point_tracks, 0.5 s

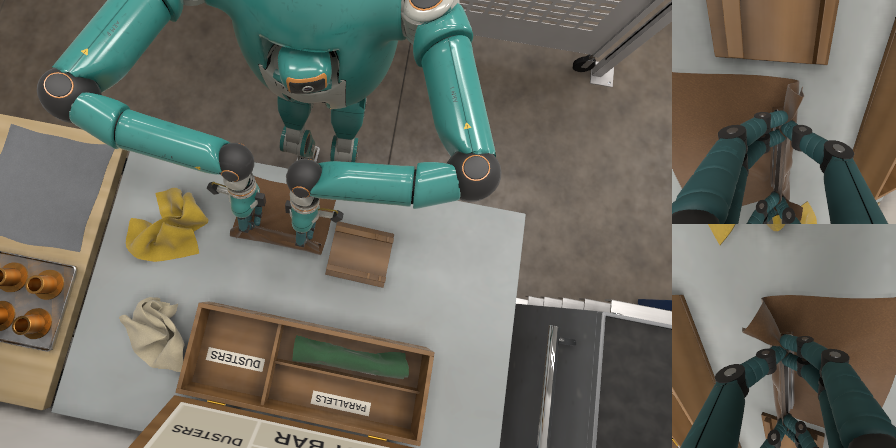R -207 -5 915, -6 48 87, 20 -85 48, 0, tips 0 -6 146, 12 4 147, -12 4 147. L -76 28 909, -8 49 87, -21 84 -49, 0, tips 0 6 145, 12 -4 146, -12 -5 146. Base. Camera 1804, 0 -17 -99
0: (243.1, 194.1, 0.810)
1: (249.3, 224.5, 0.910)
2: (251.8, 217.6, 0.920)
3: (0.000, -0.006, 0.146)
4: (0.012, 0.004, 0.147)
5: (-0.012, 0.004, 0.147)
10: (303.9, 208.8, 0.805)
11: (302.6, 238.2, 0.904)
12: (304.6, 231.1, 0.914)
13: (0.000, 0.006, 0.145)
14: (0.012, -0.004, 0.146)
15: (-0.012, -0.005, 0.146)
base: (0.000, 0.000, 0.000)

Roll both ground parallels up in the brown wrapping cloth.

0: (246.1, 186.4, 0.823)
1: (250.5, 219.9, 0.918)
2: (253.2, 213.2, 0.929)
3: (0.000, 0.021, 0.129)
4: (0.012, -0.017, 0.135)
5: (-0.012, -0.017, 0.135)
10: (306.7, 200.1, 0.817)
11: (304.4, 232.6, 0.912)
12: (306.4, 225.8, 0.923)
13: (0.000, -0.019, 0.130)
14: (0.012, 0.015, 0.136)
15: (-0.012, 0.015, 0.136)
